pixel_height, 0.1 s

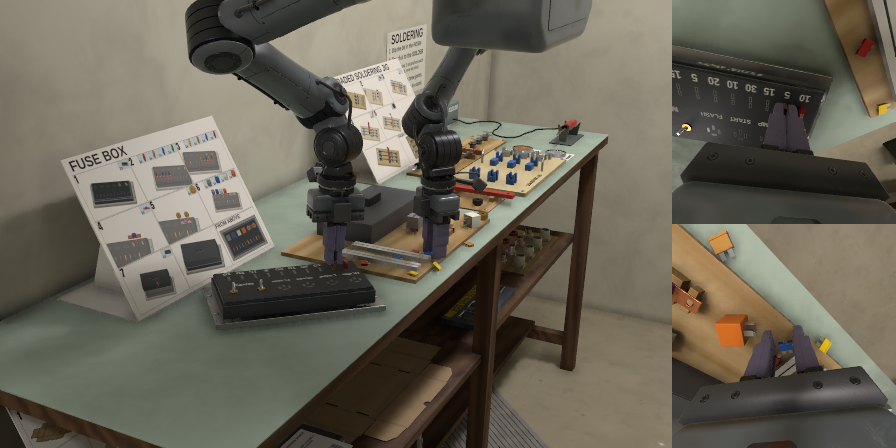R 205 627 1667, -1 100 -1, 42 0 -91, 27. L 0 578 1499, -4 100 -1, 96 4 28, 5. Base. Camera 649, 0 33 95, 100 -1 0

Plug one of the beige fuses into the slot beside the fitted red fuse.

R434248022500500500500 L333259063500500500495 B500500500
